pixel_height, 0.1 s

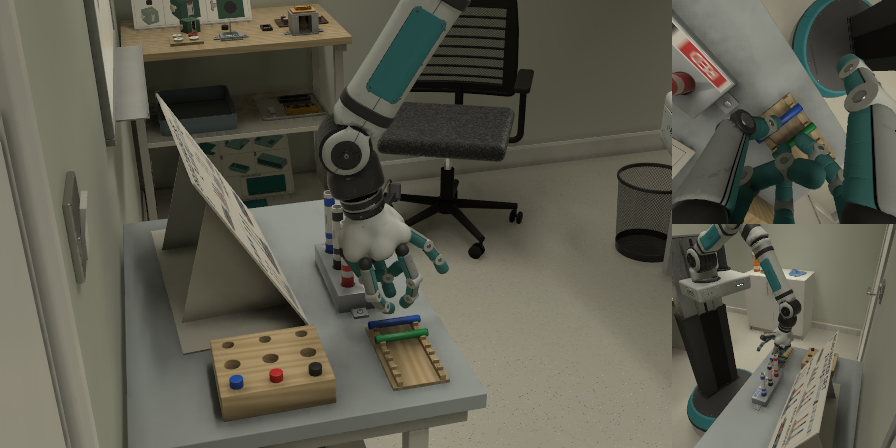R 64 649 1080, 26 97 6, 21 0 -98, 24, tips 0 -18 147, 85 -28 147, 12 17 147, -12 17 147, 20 6 93. Base. Camera 714, -1 44 90, 100 3 0

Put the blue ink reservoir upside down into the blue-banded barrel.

R392308041500500500500i500500500m500500500r500500500l500500500 B500500500
